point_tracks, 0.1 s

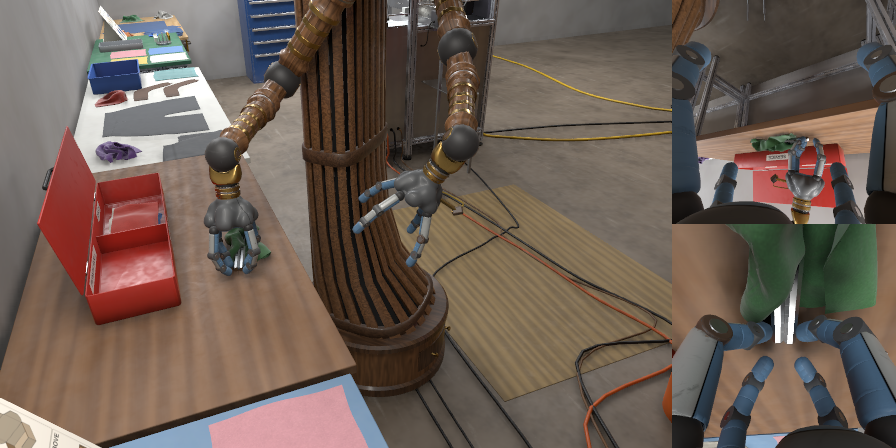R -250 103 1268, 6 95 32, 79 15 -60, 45, tips 0 -32 179, 31 0 179, 0 33 179, -32 0 179. L 130 10 1266, -54 69 49, 50 73 -48, 195, tips 0 109 179, 110 0 179, 0 -110 179, -110 0 179. Base. Camera 1599, -3 -86 -51
0: (230.7, 218.7, 1.230)
1: (228.3, 261.0, 1.287)
2: (245.4, 266.0, 1.248)
3: (0.000, -0.032, 0.179)
4: (0.031, 0.000, 0.179)
5: (0.000, 0.033, 0.179)
6: (-0.032, 0.000, 0.179)
10: (415.4, 193.1, 1.207)
11: (410.3, 259.2, 1.215)
12: (364.1, 197.2, 1.317)
13: (0.000, 0.109, 0.179)
14: (0.110, 0.000, 0.179)
15: (0.000, -0.110, 0.179)
16: (-0.110, 0.000, 0.179)
base: (0.000, 0.000, 0.000)

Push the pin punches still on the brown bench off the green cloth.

0: (230.7, 218.4, 1.232)
1: (228.8, 260.8, 1.288)
2: (244.9, 265.5, 1.252)
3: (0.000, -0.032, 0.178)
4: (0.032, 0.000, 0.179)
5: (0.000, 0.029, 0.179)
6: (-0.027, 0.000, 0.179)
10: (415.4, 193.1, 1.207)
11: (410.3, 259.2, 1.215)
12: (364.0, 197.1, 1.317)
